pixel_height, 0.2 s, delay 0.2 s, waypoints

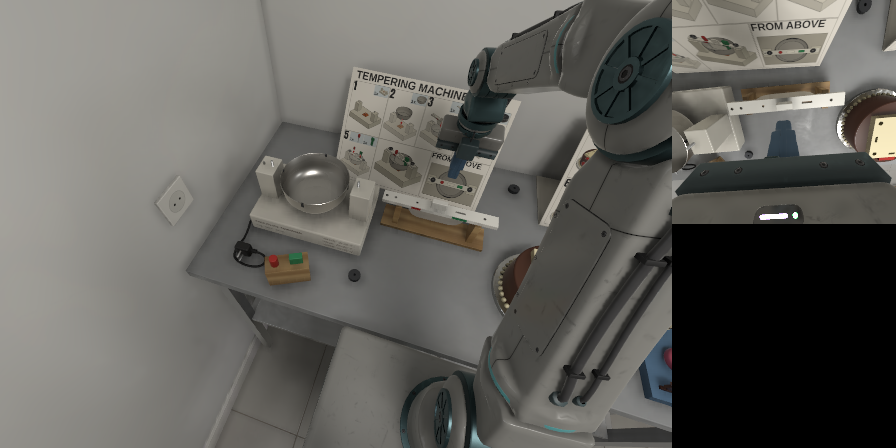R 255 500 479, 0 100 2, 95 0 -32, 0. Base. Camera 719, 0 83 56, 100 0 0

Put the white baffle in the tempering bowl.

R444190155499500500560 B500500500
